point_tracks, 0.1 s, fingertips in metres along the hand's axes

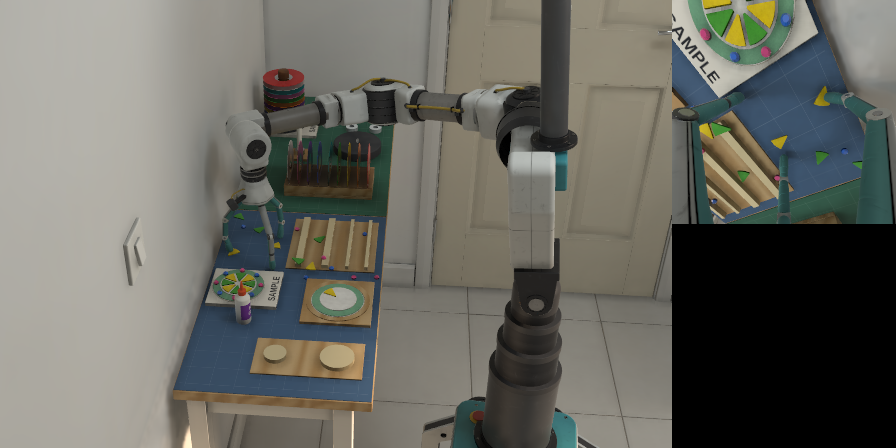R -180 60 2288, 4 83 55, -42 -49 77, 134, tips 0 -74 199, 64 37 199, -63 36 200. Base. Camera 2099, 0 -83 -56
0: (255.9, 205.9, 2.222)
1: (271.7, 264.7, 2.229)
2: (248.8, 231.9, 2.347)
3 thumb: (0.000, -0.074, 0.199)
4 index: (0.064, 0.037, 0.199)
5 middle: (-0.063, 0.036, 0.200)
base: (0.000, 0.000, 0.000)

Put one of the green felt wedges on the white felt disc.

0: (262.6, 206.2, 2.222)
1: (278.5, 264.7, 2.229)
2: (255.6, 232.6, 2.346)
4 index: (0.061, 0.035, 0.200)
